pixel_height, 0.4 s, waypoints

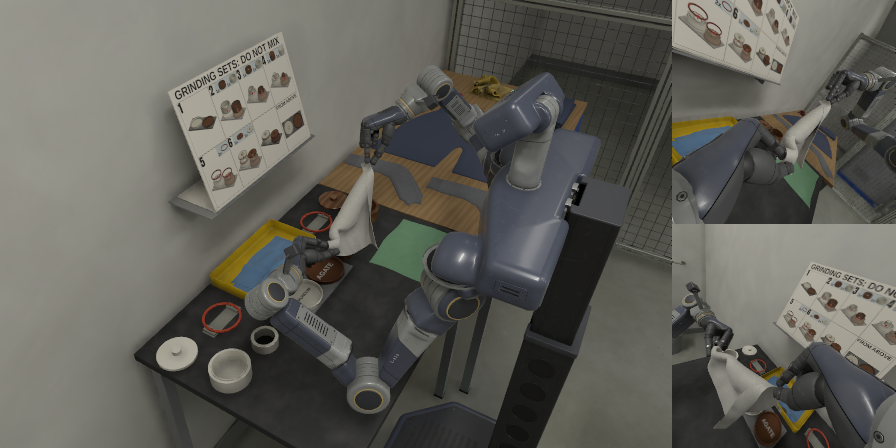R 88 735 1171, -22 91 -35, -97 -25 -4, 0, tips 15 38 125, 17 53 126, 7 45 63, -10 43 56, -22 41 51. L -3 850 963, 84 31 44, 44 10 -89, 0, tips 15 -40 125, 17 -52 126, 7 -45 63, -10 -43 56, -22 -42 51. Base. Camera 1170, 0 63 78, 100 -1 0

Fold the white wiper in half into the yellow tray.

R373163408490508498500t501515495i502486495m500500500r500500500l500500500 L330241340493498521500t501486496i502512495m500500500r500500500l501501501
